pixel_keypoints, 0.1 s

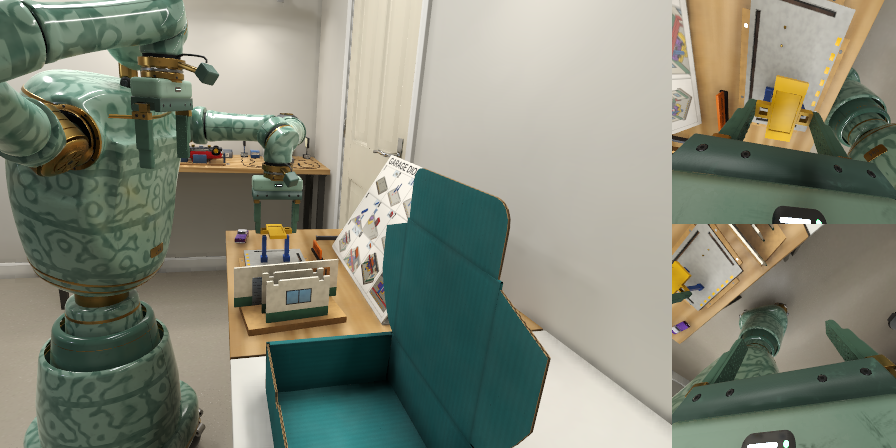R -282 -114 709, -7 95 29, -12 28 -95, 110. L -142 8 1007, -7 95 29, -97 1 -26, 73. Base. Camera 410, 6 -96 -29

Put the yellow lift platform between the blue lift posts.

L442429501422504502458503500
